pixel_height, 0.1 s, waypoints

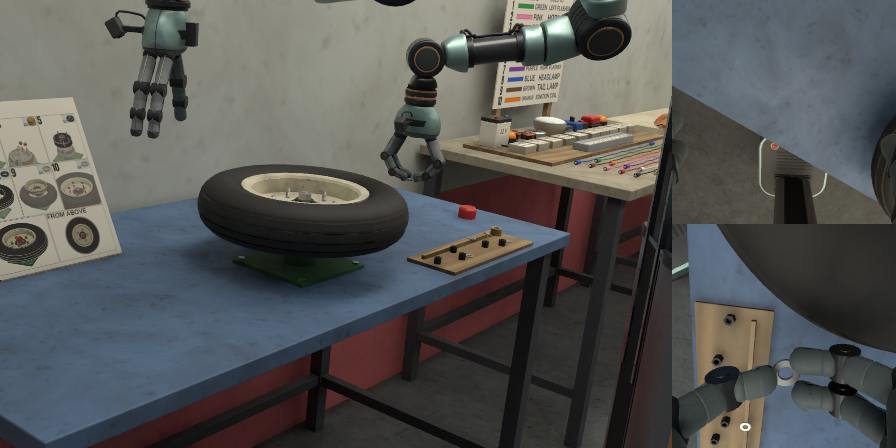R 177 369 1670, 0 100 0, -88 0 47, 7, tips 0 -13 129, 12 12 130, -12 12 130. L -219 213 1222, 0 100 0, 15 0 99, 126, tips 0 75 145, 12 -74 147, -12 -74 147. Base. Camera 528, 2 27 96, 100 -9 0

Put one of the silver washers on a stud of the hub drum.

R360173170500498500493t500504497i500496498m500496498 L162117315500500500500 B500500500
